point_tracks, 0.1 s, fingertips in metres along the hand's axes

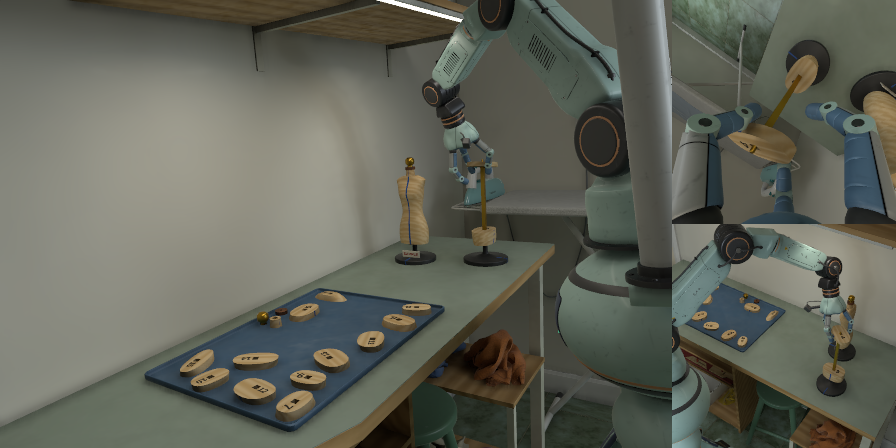R 383 -141 1433, 44 84 33, -77 16 62, 57, tips 0 -37 146, 31 18 147, -32 18 146. Base. Camera 419, -9 -98 -19
0: (457.9, 133.1, 1.394)
1: (486.9, 168.8, 1.409)
2: (460.7, 174.9, 1.458)
3 thumb: (0.000, -0.037, 0.146)
4 index: (0.031, 0.018, 0.147)
5 middle: (-0.032, 0.018, 0.146)
base: (0.000, 0.000, 0.000)

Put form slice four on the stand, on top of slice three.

0: (460.9, 132.9, 1.384)
1: (489.1, 168.4, 1.410)
2: (460.4, 175.4, 1.449)
3 thumb: (0.000, -0.038, 0.147)
4 index: (0.033, 0.020, 0.147)
5 middle: (-0.033, 0.019, 0.147)
